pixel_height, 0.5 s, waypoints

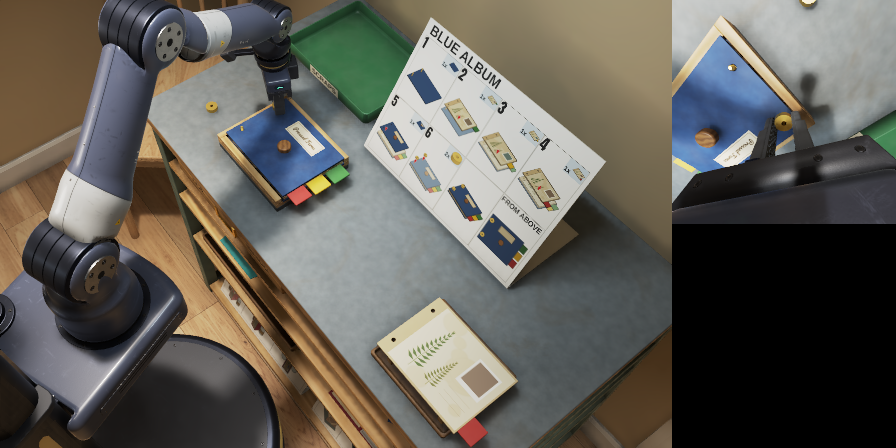R -128 1132 1011, 0 100 1, -23 -1 97, 23. Base. Camera 1196, -1 84 53, 100 1 0

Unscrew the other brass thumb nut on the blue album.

R277103064500464500515 B500500500
